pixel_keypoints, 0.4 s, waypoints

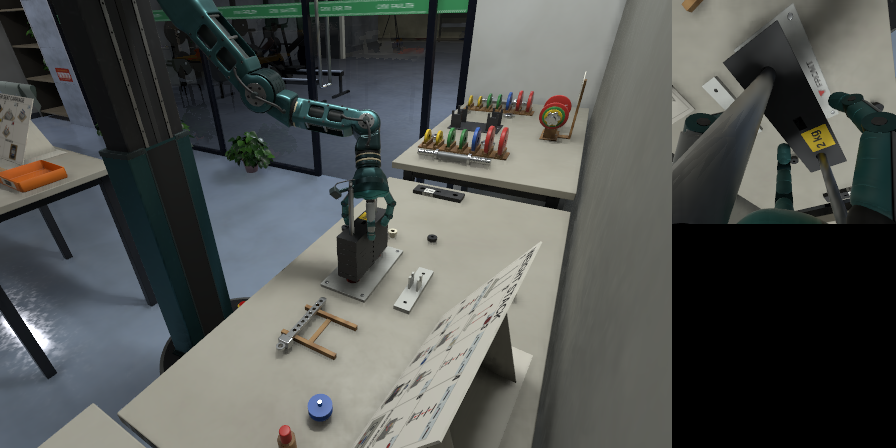R 88 4 941, 8 85 52, 5 -52 85, 80, tips 0 -40 152, 57 33 153, -33 19 152. Base. Camera 636, -4 -86 -51

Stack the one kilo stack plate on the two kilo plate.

R531405470533491462532457481t500482500i494496500m483510500 B500500500
